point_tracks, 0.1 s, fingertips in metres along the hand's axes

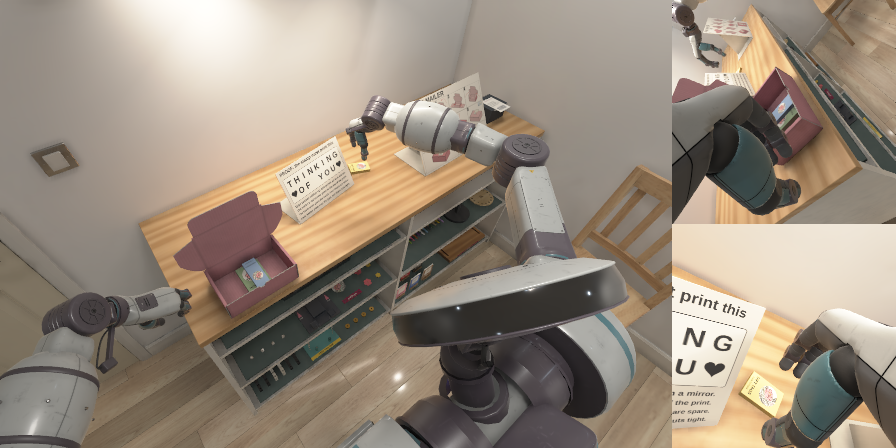R 92 -289 1362, 8 63 77, -32 -72 62, 68, tips 22 14 153, 30 102 155, 6 103 154. L -423 232 898, -20 41 89, -80 46 -39, 30, tips 22 -33 153, 30 -83 155, 5 -83 154. Base. Camera 1839, -1 -66 -75
0: (357.8, 121.5, 1.269)
1: (363.1, 154.8, 1.334)
2: (354.8, 141.5, 1.389)
3 thumb: (0.022, 0.014, 0.153)
4 index: (0.030, 0.102, 0.155)
5 middle: (0.006, 0.103, 0.154)
10: (157.0, 304.5, 0.792)
11: (159.2, 320.0, 0.888)
12: (178.4, 308.9, 0.908)
13 thumb: (0.022, -0.033, 0.153)
14 index: (0.030, -0.083, 0.155)
15 middle: (0.005, -0.083, 0.154)
base: (0.000, 0.000, 0.000)

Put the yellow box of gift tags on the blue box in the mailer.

0: (359.4, 121.0, 1.318)
1: (363.7, 153.3, 1.383)
2: (357.6, 140.0, 1.438)
10: (157.1, 304.4, 0.792)
11: (159.4, 319.9, 0.889)
12: (178.5, 308.9, 0.908)
14 index: (0.030, -0.082, 0.154)
